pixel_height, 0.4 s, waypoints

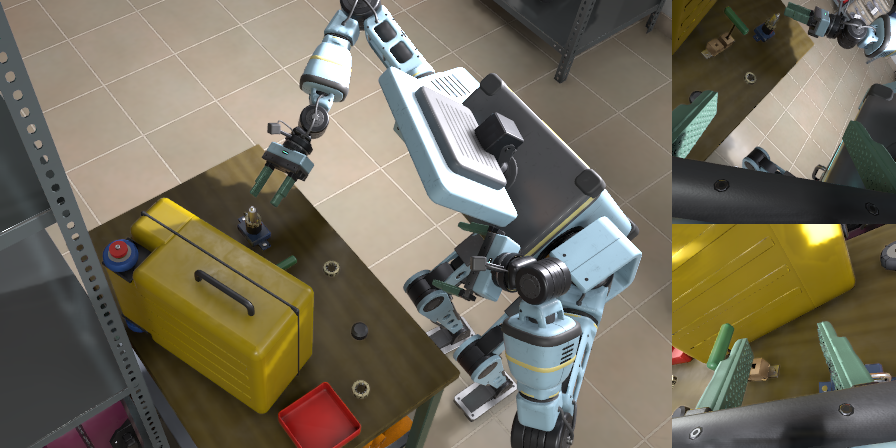R -108 1463 1113, -51 37 -78, -73 28 62, 57. L 267 1253 821, -60 55 58, 41 -42 81, 110. Base. Camera 1630, 3 82 58, 100 -4 0

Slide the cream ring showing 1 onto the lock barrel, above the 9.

R293215136500452508500 L452255376 B500500500
